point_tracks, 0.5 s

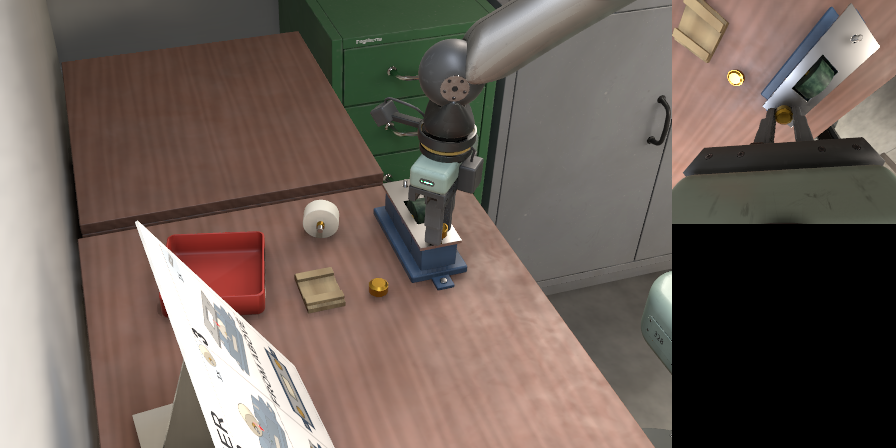R 133 5 1139, 0 79 61, 46 -54 70, 23. Camera 774, 0 -79 -61
0: (444.6, 148.7, 1.065)
1: (431.1, 236.1, 1.124)
2: (443.7, 217.9, 1.154)

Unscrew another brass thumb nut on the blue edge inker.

0: (444.1, 148.4, 1.066)
1: (427.6, 238.0, 1.121)
2: (446.1, 215.5, 1.158)
